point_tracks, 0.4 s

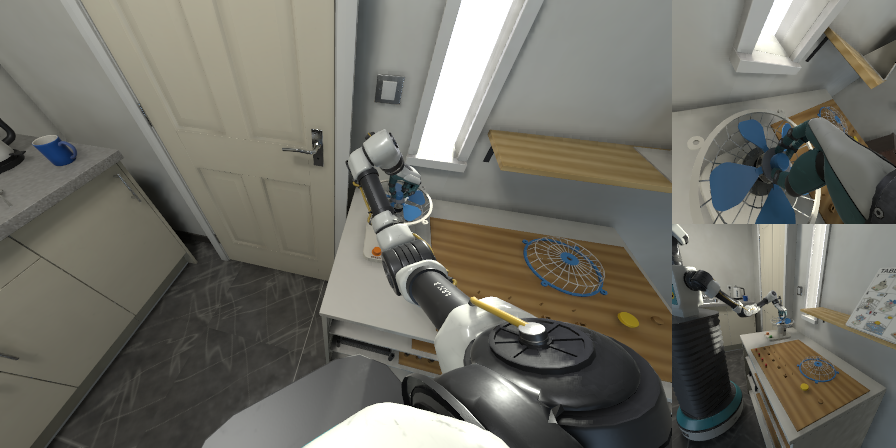R 208 -99 791, -1 67 74, 95 -23 22, 19, tips 16 30 124, 25 63 126, 6 64 125, -10 43 56, -22 42 51. Base. Head -26 47. Camera 705, 1 -67 -74
0: (406.9, 161.6, 0.702)
1: (393.1, 194.1, 0.787)
2: (403.5, 191.7, 0.795)
3: (0.016, 0.030, 0.124)
4: (0.025, 0.063, 0.126)
5: (0.006, 0.064, 0.125)
6: (-0.010, 0.043, 0.056)
7: (-0.022, 0.042, 0.051)
base: (0.000, 0.000, 0.000)
head: (-0.455, 0.822)

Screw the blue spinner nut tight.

0: (407.2, 161.9, 0.701)
1: (395.2, 192.4, 0.793)
2: (402.5, 193.8, 0.789)
3: (0.016, 0.046, 0.119)
4: (0.022, 0.054, 0.122)
5: (0.006, 0.056, 0.123)
7: (-0.021, 0.042, 0.051)
